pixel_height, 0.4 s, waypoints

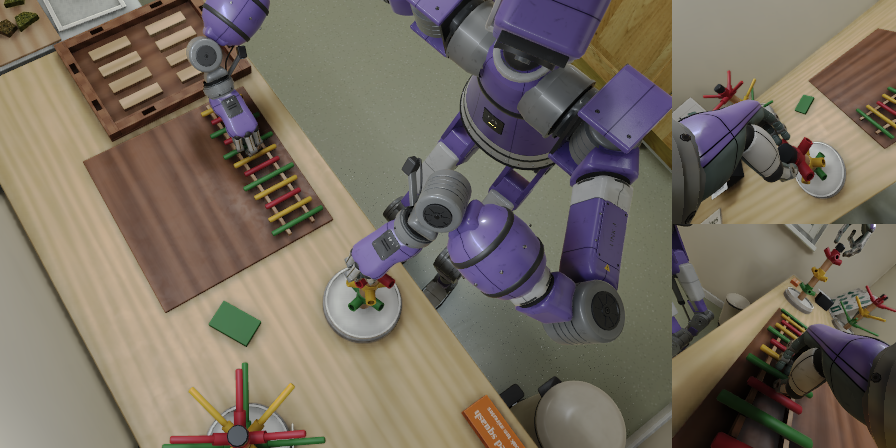R -118 1239 729, 7 99 -12, 55 -14 -83, 14, tips 15 32 125, 24 61 125, 6 61 125, -10 40 66. L 130 1002 370, 13 98 11, 86 -17 47, 39, tips 15 -20 124, 24 -74 125, 6 -74 125, -10 -41 66. Base. Camera 1266, 6 92 40, 100 -6 0

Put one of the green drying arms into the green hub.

R247143027500500500490t500506500i500495500m500495500r500500500 L374260264500500500492t500496500i500504500m500505500r500500500 B500500500
